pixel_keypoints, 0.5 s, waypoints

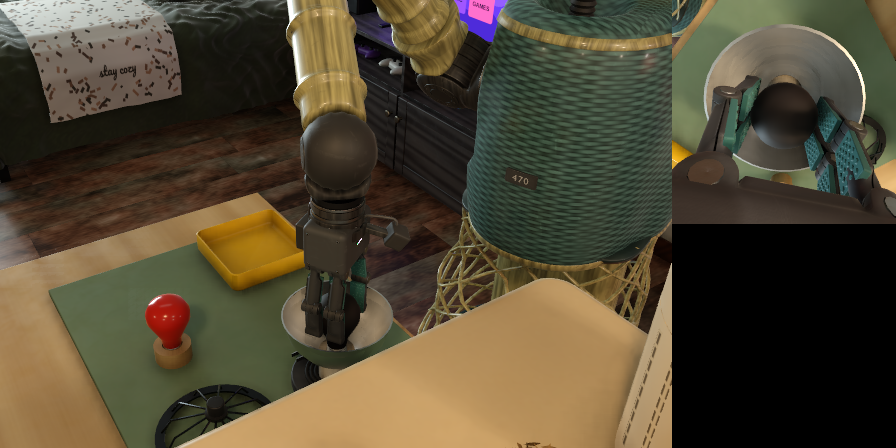R 1 112 932, -1 84 55, -42 49 -76, 56. Camera 731, 1 -84 -54

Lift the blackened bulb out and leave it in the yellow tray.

R501516502486609498516654507
